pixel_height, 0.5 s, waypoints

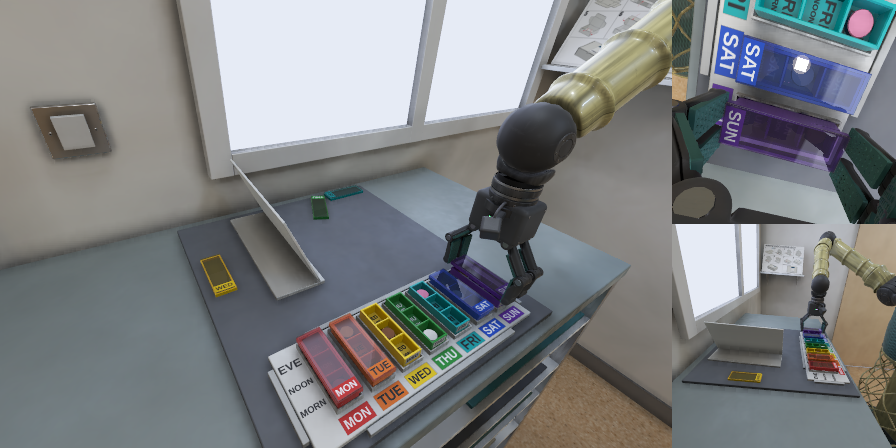R 259 347 410, 0 100 0, -53 0 85, 101. Base. Camera 398, 2 53 85, 100 -4 0

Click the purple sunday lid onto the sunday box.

R481274050500499500492 B500500500
